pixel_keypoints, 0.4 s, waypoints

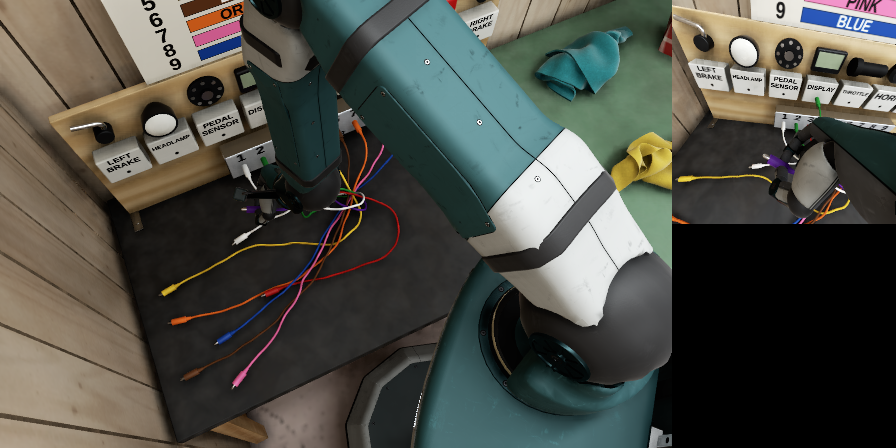R -137 -20 897, -40 61 68, -7 -77 64, 0, tips 18 35 106, 20 55 108, 7 45 63. Base. Camera 990, -4 -44 -90

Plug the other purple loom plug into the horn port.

R501398504467468503469457504t502518488i502483488m500500500 B500500500
